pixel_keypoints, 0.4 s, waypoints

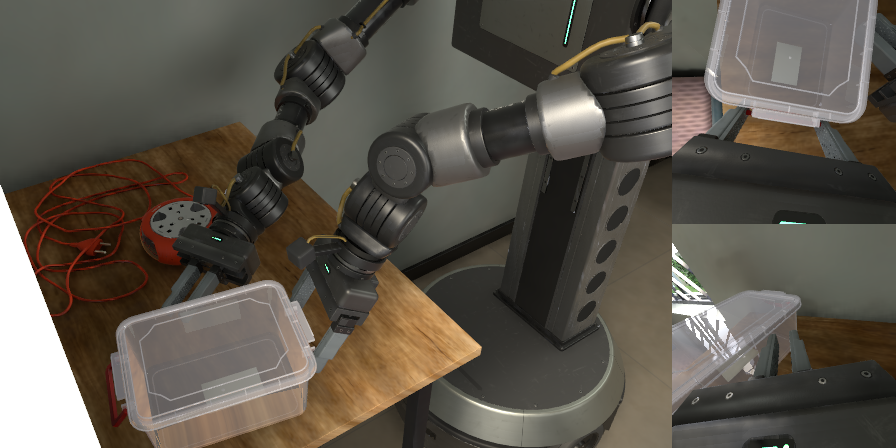R -210 114 901, -44 73 -53, -89 -28 35, 16. L -40 141 865, -47 78 42, -31 -59 74, 90. Camera 719, 0 -78 -62

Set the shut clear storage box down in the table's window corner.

R391532505356637504333623506 L512564506459630497478707513
